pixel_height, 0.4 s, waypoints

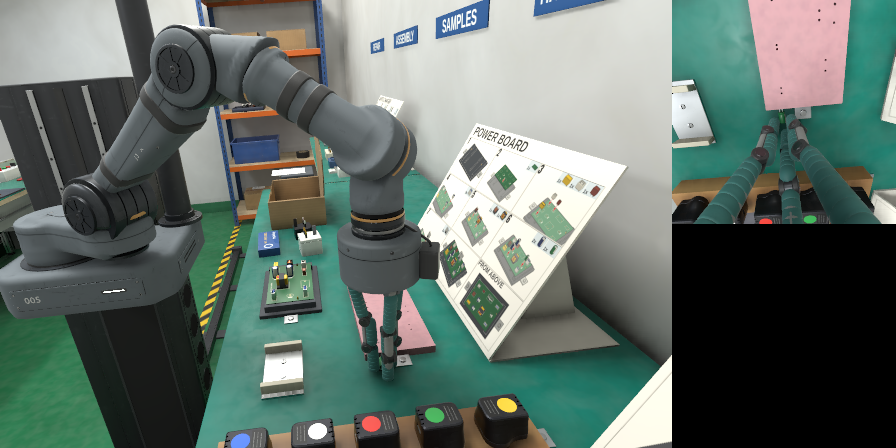R 39 381 438, 1 100 -1, 74 0 68, 13. Base. Camera 396, -3 36 93, 100 7 0

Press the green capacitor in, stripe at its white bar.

R383354029500502501498 B500500500
